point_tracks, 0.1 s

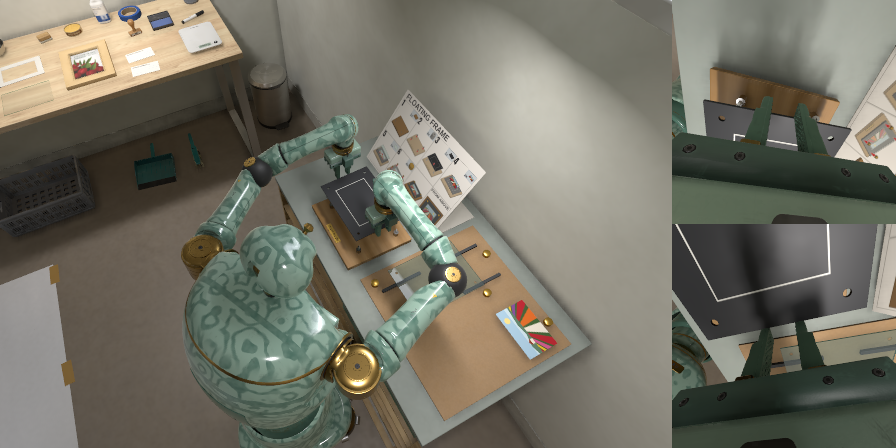R 146 18 1281, 3 57 82, 88 -40 25, 28. L 22 -175 1401, 1 53 85, 88 -41 25, 28. Base. Camera 1201, -2 -54 -84
0: (384.8, 205.3, 1.182)
1: (375.5, 231.8, 1.275)
2: (388.6, 225.6, 1.287)
10: (341.6, 147.5, 1.299)
11: (347.5, 168.9, 1.407)
12: (335.2, 174.2, 1.395)
base: (0.000, 0.000, 0.000)

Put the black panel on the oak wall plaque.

0: (384.3, 205.2, 1.182)
1: (374.5, 230.9, 1.276)
2: (387.6, 224.7, 1.288)
10: (343.1, 149.2, 1.297)
11: (349.4, 171.3, 1.403)
12: (337.1, 176.6, 1.392)
